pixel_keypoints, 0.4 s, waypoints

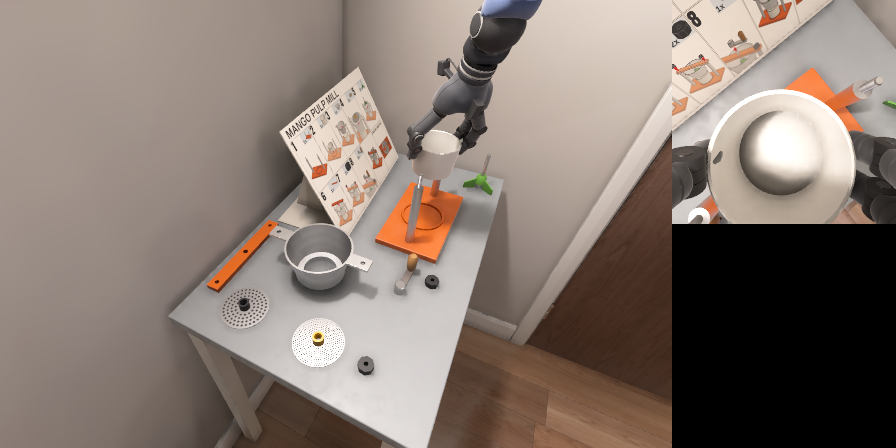R 220 -168 763, -10 51 86, 94 -24 25, 89, tips 0 -59 176, 15 53 178, -15 52 178. Base. Camera 618, -1 -74 -68

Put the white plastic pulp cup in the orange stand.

R614369581577432573611419566t500513499i500489499m500490499 B500500500
